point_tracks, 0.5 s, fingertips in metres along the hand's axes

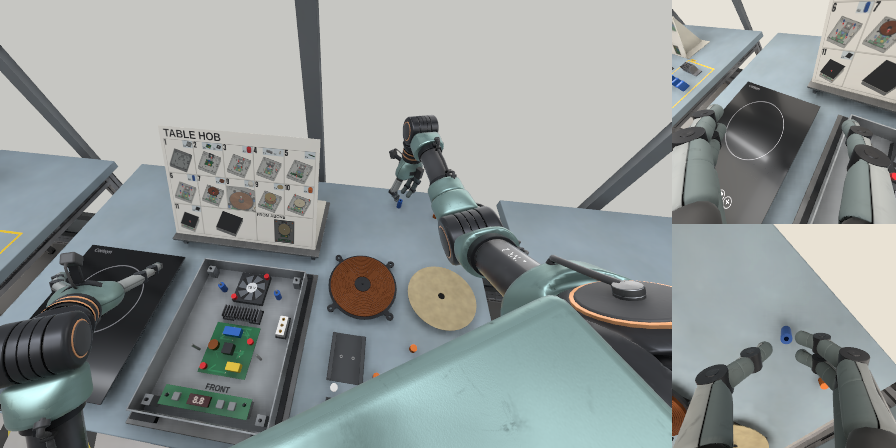R 214 -96 852, 0 61 79, 80 -47 37, 25, tips 0 -22 145, 12 20 147, -12 20 147. L -444 101 516, -42 -19 89, 91 -12 40, 126, tips 0 75 145, 12 -74 147, -12 -74 147. Base. Head -22 52. Camera 1537, 0 -61 -79
0: (409.0, 164.5, 0.757)
1: (395.8, 196.6, 0.843)
2: (405.5, 190.6, 0.860)
3 thumb: (0.000, -0.022, 0.145)
4 index: (0.012, 0.020, 0.147)
5 middle: (-0.012, 0.020, 0.147)
10: (84.0, 301.7, 0.409)
11: (154.3, 267.1, 0.545)
12: (61.2, 282.1, 0.486)
13 thumb: (0.000, 0.075, 0.145)
14 index: (0.012, -0.074, 0.147)
15 middle: (-0.012, -0.074, 0.147)
base: (0.000, 0.000, 0.000)
head: (-0.384, 0.908)

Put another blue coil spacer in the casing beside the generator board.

0: (407.3, 172.4, 0.782)
1: (394.7, 202.7, 0.869)
2: (404.2, 196.8, 0.885)
5 middle: (-0.012, 0.021, 0.147)
10: (84.1, 301.5, 0.409)
11: (154.3, 267.0, 0.545)
12: (61.3, 282.0, 0.487)
